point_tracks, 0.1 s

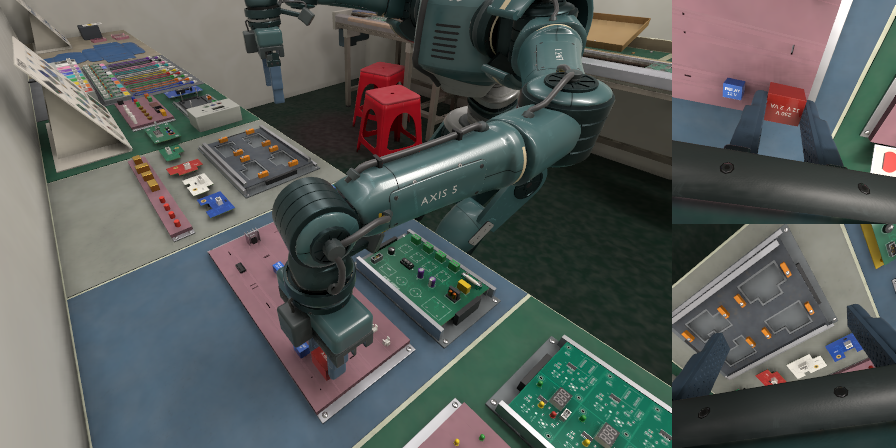R -135 -297 766, 4 77 63, 29 60 -75, 110. L -11 160 430, 3 78 63, 59 49 -64, 31. Base. Camera 454, -4 -77 -63
0: (264.0, 24.8, 0.691)
1: (268.9, 78.5, 0.815)
2: (278.2, 96.7, 0.718)
10: (320.2, 289.4, 0.354)
11: (338.3, 369.9, 0.413)
12: (314.1, 339.4, 0.446)
base: (0.000, 0.000, 0.000)

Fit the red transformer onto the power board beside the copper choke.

0: (264.2, 24.7, 0.691)
1: (269.0, 78.3, 0.815)
2: (278.4, 96.6, 0.718)
10: (349.9, 266.8, 0.360)
11: (361.0, 346.1, 0.423)
12: (340.3, 323.0, 0.449)
